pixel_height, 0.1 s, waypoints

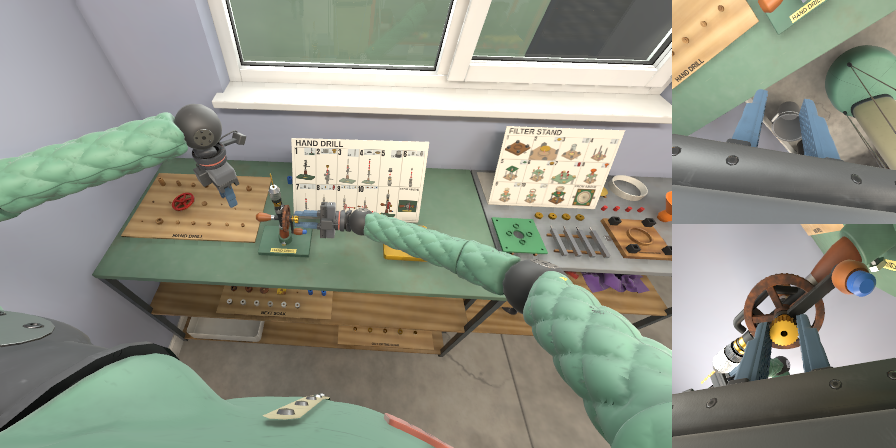R -121 751 603, -100 0 6, -3 87 -50, 27. L -277 560 519, 0 100 0, 66 0 -75, 34. Base. Camera 896, 0 79 61, 100 0 0

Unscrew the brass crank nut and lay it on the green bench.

R297218145601499494474 L227196337500500500500 B500500500
